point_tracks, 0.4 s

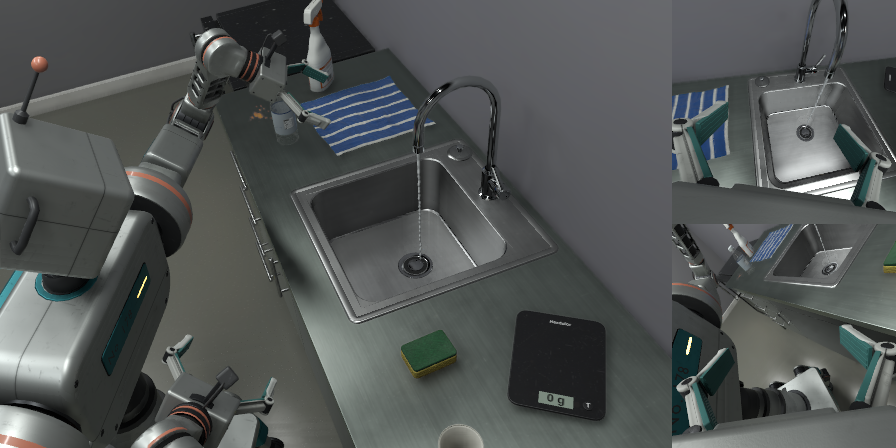R -177 231 1057, 15 -27 95, 89 45 -1, 144. L -20 -277 1426, 85 30 43, 4 79 -62, 144. Camera 1994, -11 -71 -69
0: (204.2, 399.4, 0.942)
1: (185.5, 338.9, 1.058)
2: (272.7, 383.5, 1.055)
10: (278.9, 79.1, 1.375)
11: (327.3, 125.2, 1.375)
12: (325.3, 76.8, 1.477)

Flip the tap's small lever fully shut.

0: (223.9, 421.1, 0.983)
1: (202.4, 358.8, 1.095)
2: (284.6, 404.9, 1.101)
10: (282.2, 96.1, 1.405)
11: (329.3, 141.5, 1.406)
12: (327.3, 93.1, 1.507)
